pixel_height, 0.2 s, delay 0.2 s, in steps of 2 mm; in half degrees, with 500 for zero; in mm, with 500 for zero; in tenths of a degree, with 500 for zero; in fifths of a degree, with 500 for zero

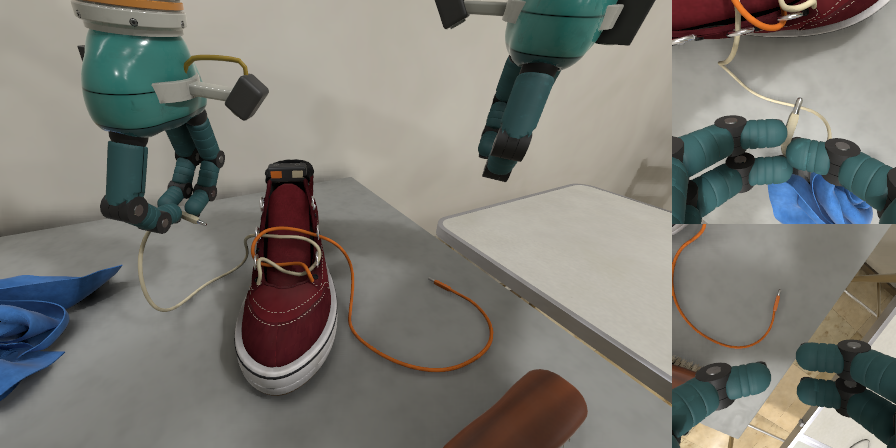R 147 91 264, -2 98 18, 46 -15 88, 14, tips 0 -16 129, 12 15 131, -12 15 130. L -145 132 242, -12 99 11, -17 9 -98, 0, tips 0 10 129, 12 -7 131, -12 -2 129. Base. Head -12 30. Camera 1059, 0 50 86, 100 0 0

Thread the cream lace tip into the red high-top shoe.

R494166484500500500499t500500500i500500500m500499500 L249198467518419495500t500497498i500504498m500500500 B500500500
